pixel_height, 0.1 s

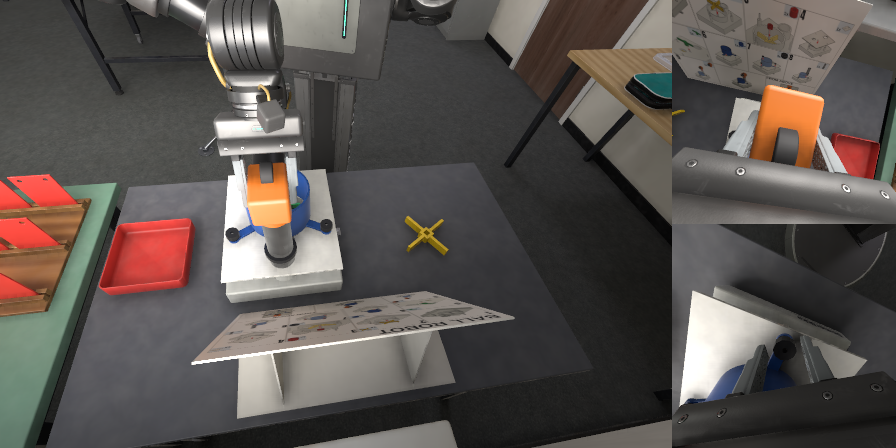R -118 540 543, 0 100 0, 71 0 70, 42. L -82 360 306, 6 91 -40, -99 0 -15, 58. Base. Camera 667, 4 81 58, 100 -5 0

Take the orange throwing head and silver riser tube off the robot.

R276169127 L268181339500500500490 B500500500
